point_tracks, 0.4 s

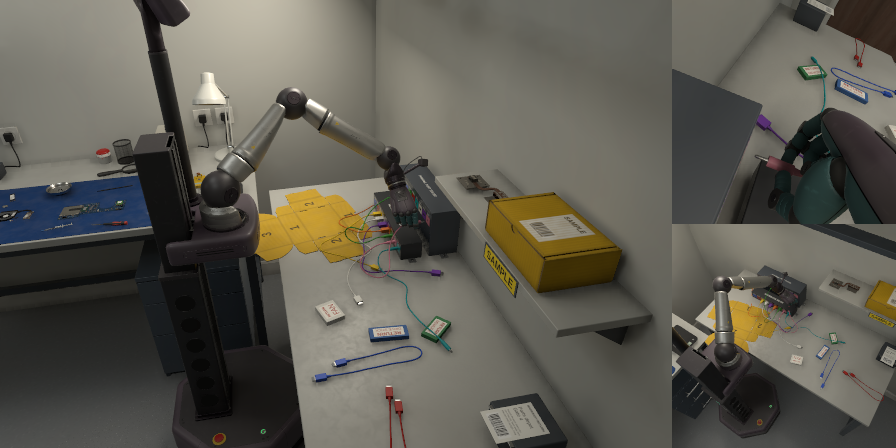R 253 9 1602, 30 80 52, 8 52 -85, 0, tips 18 36 105, 19 55 107, 6 45 63, -10 43 56, -22 42 51. Base. Camera 1819, -4 -85 -53
0: (405.1, 195.1, 1.540)
1: (412.9, 224.3, 1.611)
2: (414.2, 227.6, 1.594)
3: (0.018, 0.036, 0.105)
4: (0.019, 0.055, 0.107)
5: (0.006, 0.045, 0.063)
6: (-0.010, 0.043, 0.056)
7: (-0.022, 0.042, 0.051)
base: (0.000, 0.000, 0.000)

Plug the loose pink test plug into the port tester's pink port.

0: (409.4, 194.7, 1.540)
1: (416.4, 224.0, 1.612)
2: (418.0, 227.2, 1.595)
3: (0.020, 0.049, 0.099)
4: (0.022, 0.042, 0.098)
